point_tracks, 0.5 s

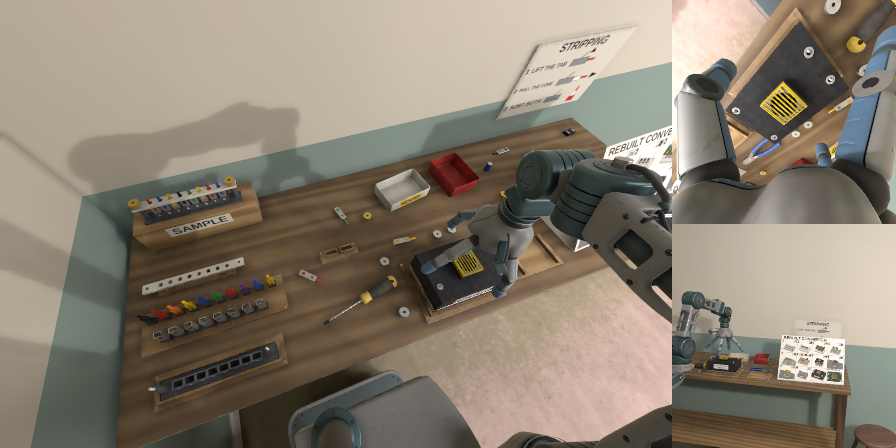R 309 69 600, 0 53 85, -32 -80 50, 157, tips 0 -87 158, 124 0 138, 0 88 158, -124 0 138. Base. Head 70 58. Camera 696, 0 -53 -85
0: (501.4, 226.0, 0.499)
1: (497.9, 290.7, 0.556)
2: (452.0, 222.2, 0.645)
3: (0.000, -0.087, 0.158)
4: (0.124, 0.000, 0.138)
5: (0.000, 0.088, 0.158)
6: (-0.124, 0.000, 0.138)
base: (0.000, 0.000, 0.000)
head: (1.220, 1.012)

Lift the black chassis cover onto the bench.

0: (485.3, 241.4, 0.553)
1: (482.1, 296.4, 0.613)
2: (444.3, 236.7, 0.696)
3: (0.000, -0.080, 0.159)
5: (0.000, 0.078, 0.159)
6: (-0.123, 0.000, 0.139)
head: (1.219, 1.012)
